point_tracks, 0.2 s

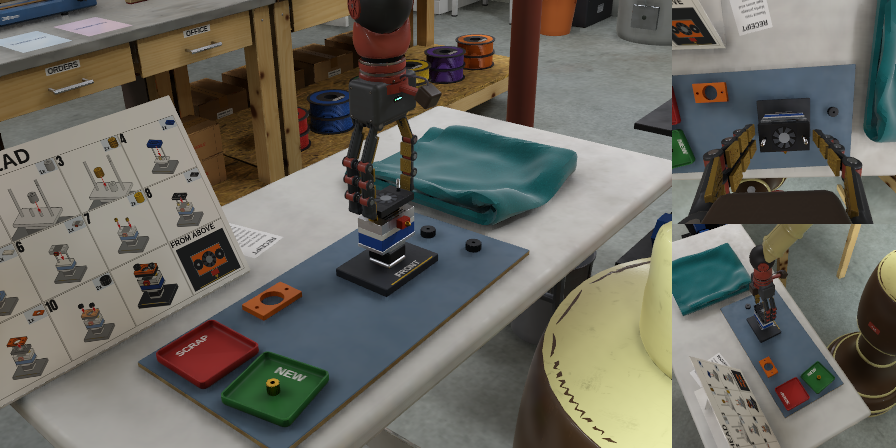R 73 -46 1120, 5 88 47, 67 -38 63, 90. Camera 631, -6 -88 -47
0: (382.6, 114.8, 1.064)
1: (360.1, 205.7, 1.085)
2: (407.4, 179.3, 1.155)

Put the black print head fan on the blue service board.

0: (382.6, 114.9, 1.064)
1: (364.1, 203.5, 1.091)
2: (403.7, 181.3, 1.150)
